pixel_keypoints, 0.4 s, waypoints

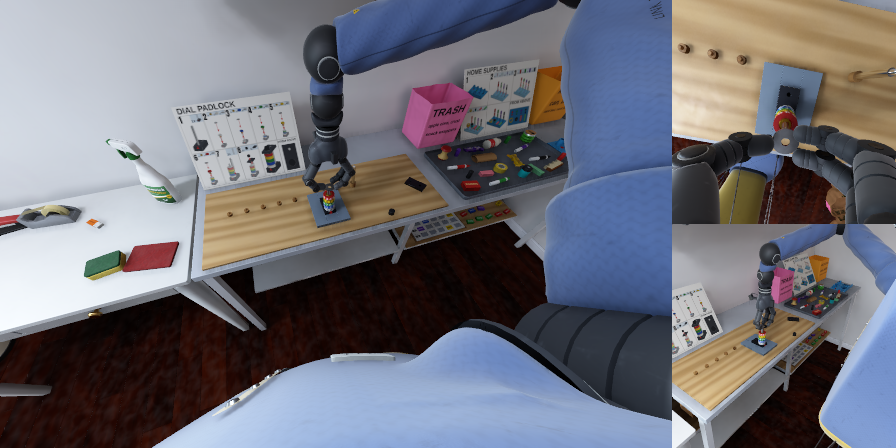R -22 -119 721, 0 62 79, 91 -33 26, 21, tips 0 -23 159, 15 20 160, -15 21 160. Base. Camera 638, 0 -61 -79

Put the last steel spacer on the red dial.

R490402527487449527495446521t500503499i500497499m500495497 B500500500
